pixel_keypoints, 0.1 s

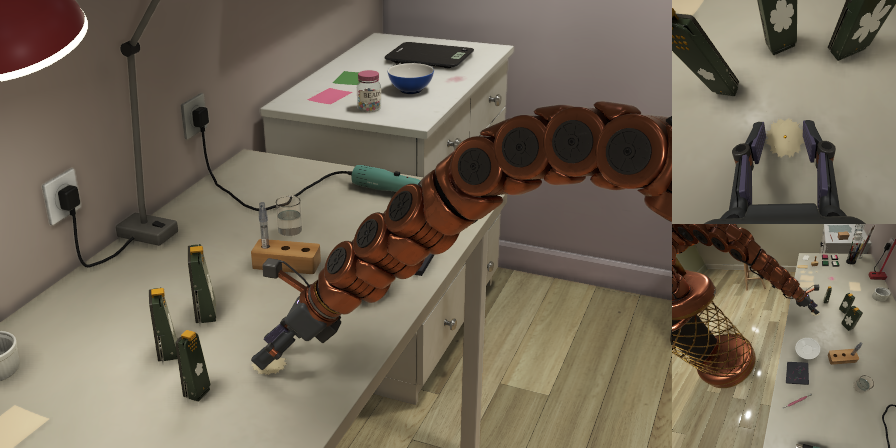R -108 200 1484, -64 58 51, 27 -45 85, 48. Camera 1628, -4 -89 -46

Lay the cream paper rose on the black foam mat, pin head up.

R478627501
